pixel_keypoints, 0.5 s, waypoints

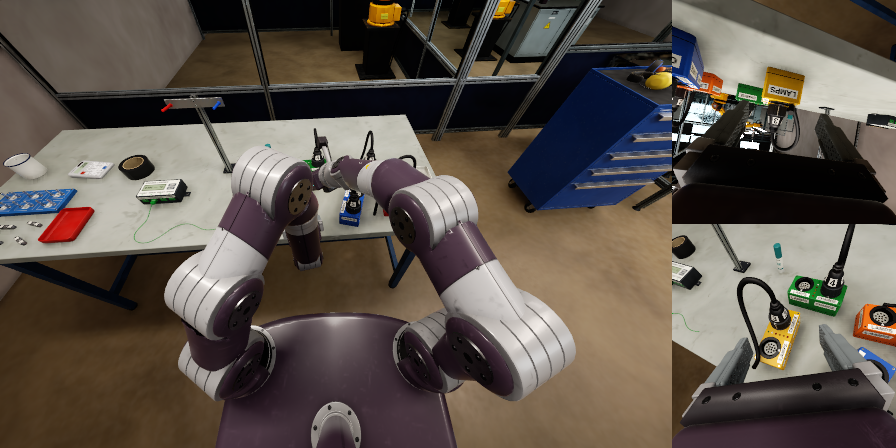R -77 -150 727, -47 -13 88, 80 -49 35, 94. L -116 -11 750, -21 -40 89, -97 22 -13, 94. Camera 695, 0 -58 -81

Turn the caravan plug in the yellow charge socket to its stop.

R493425479462441482492419483 L468518498448499498481488498
